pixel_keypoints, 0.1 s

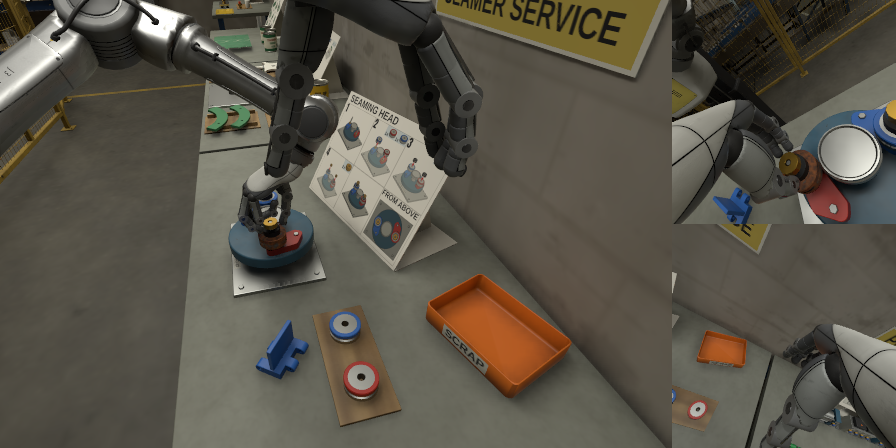R 18 -54 278, 2 80 60, 100 -7 5, 104, tips 9 -10 133, 25 112 135, 7 113 135, -11 113 131. L -134 -6 768, 3 80 60, 92 -25 29, 33, tips 14 -26 135, 26 -76 136, 7 -76 135, -11 -43 71. Camera 1457, -2 -80 -60

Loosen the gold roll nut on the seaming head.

R525114502439396502604381501 L425416500444491500422499502t500500500i499500499m499499501r500500500
